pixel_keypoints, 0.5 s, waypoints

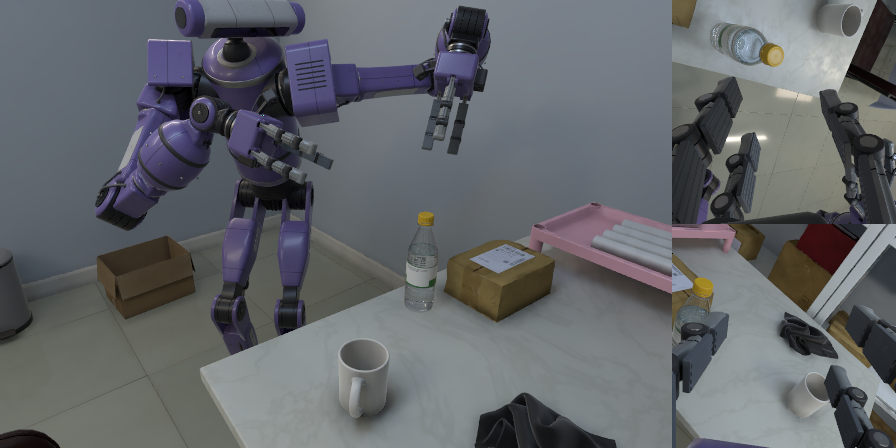R -40 -116 847, 86 42 -30, -38 12 -92, 88. L 213 -177 922, -25 96 -11, -24 -17 -96, 61. Camera 569, 0 -91 -41

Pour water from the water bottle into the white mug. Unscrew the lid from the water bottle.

R458442577517463583501479594 L606303442583392490608399463
